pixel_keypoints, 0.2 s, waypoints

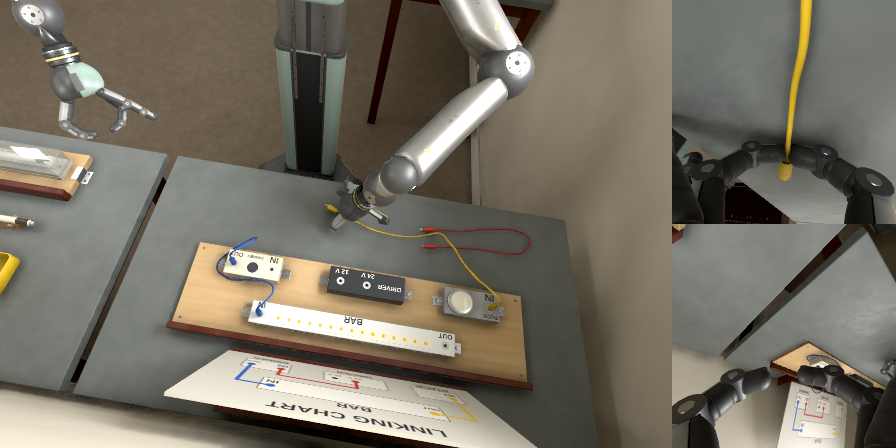R -504 -195 805, 19 82 54, 81 -44 39, 22, tips 0 -21 129, 23 103 129, 0 19 131, -23 103 129. L 5 -31 985, -39 18 90, -48 80 -37, 0, tips 0 13 127, 23 -101 130, 0 -5 129, -23 -87 140. Base. Camera 1722, 6 -45 -89

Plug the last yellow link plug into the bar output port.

R240282500258372498283360502t500500500i500500500m500500500r500500500 L521463498500483499502478496t500489494i500506505m500517489r500507504 B500500500
